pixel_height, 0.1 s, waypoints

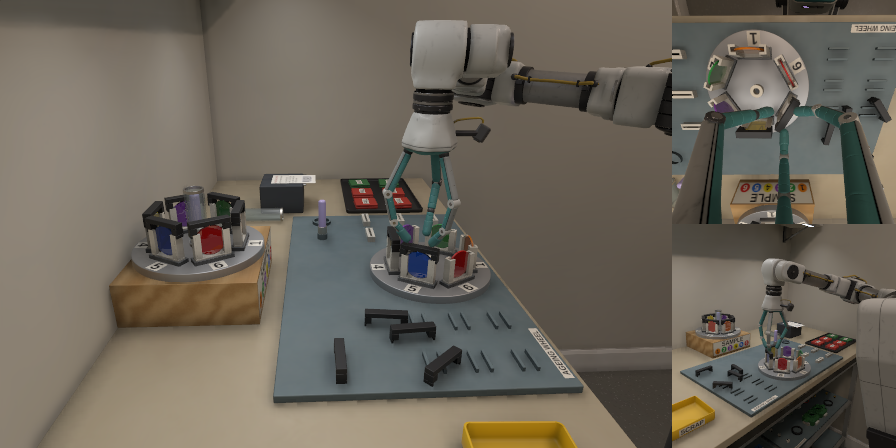R 145 301 708, 0 100 0, -46 0 -89, 36, tips 0 -24 199, 21 12 199, -21 13 200. Base. Camera 414, 0 37 93, 100 0 0

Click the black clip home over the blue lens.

R419242102500500500501t500500500i500500500m500500501 B500500500
